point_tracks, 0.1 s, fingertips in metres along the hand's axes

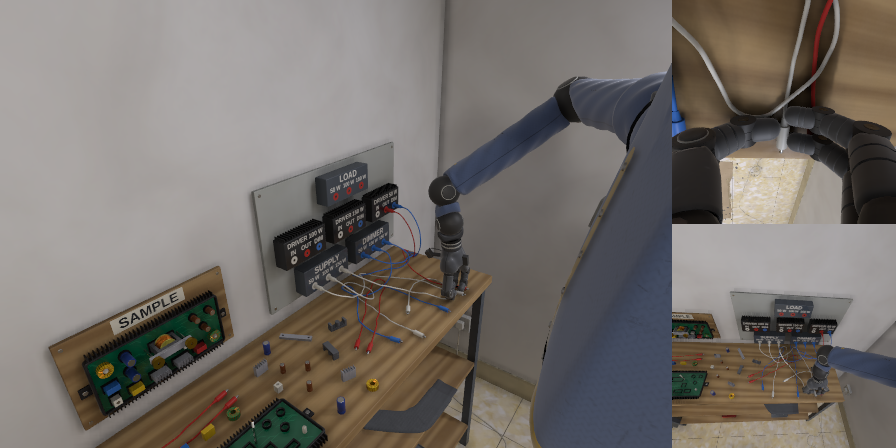R 386 222 1293, 20 86 47, 56 -49 67, 5, tips 0 -15 159, 15 10 161, -15 14 160. Base. Camera 750, -6 -91 -40
0: (451.7, 261.3, 1.237)
1: (452.6, 293.8, 1.285)
2: (455.4, 289.1, 1.301)
3 thumb: (0.000, -0.015, 0.159)
4 index: (0.015, 0.010, 0.161)
5 middle: (-0.015, 0.014, 0.160)
base: (0.000, 0.000, 0.000)

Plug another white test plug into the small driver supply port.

0: (451.7, 261.5, 1.237)
1: (452.9, 293.5, 1.286)
2: (455.1, 289.8, 1.300)
3 thumb: (0.000, -0.011, 0.157)
4 index: (0.015, 0.007, 0.159)
5 middle: (-0.015, 0.011, 0.158)
